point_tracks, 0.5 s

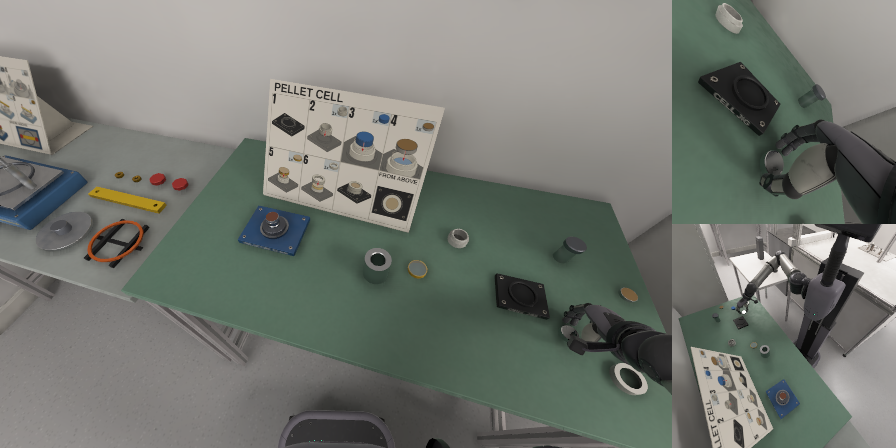R 467 213 555, 0 62 79, 41 -72 56, 36, tips 13 15 104, 20 64 105, 5 64 105, -9 34 55. Base. Camera 587, 0 -62 -79
0: (619.4, 307.9, 0.460)
1: (572.1, 344.5, 0.539)
2: (570.4, 318.0, 0.571)
3: (0.013, 0.015, 0.104)
4: (0.020, 0.064, 0.105)
5: (0.005, 0.064, 0.105)
6: (-0.009, 0.034, 0.055)
base: (0.000, 0.000, 0.000)

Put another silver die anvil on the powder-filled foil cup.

0: (617.5, 309.2, 0.463)
1: (570.6, 342.7, 0.545)
2: (569.3, 321.4, 0.571)
3: (0.013, 0.020, 0.104)
4: (0.020, 0.058, 0.105)
5: (0.005, 0.059, 0.105)
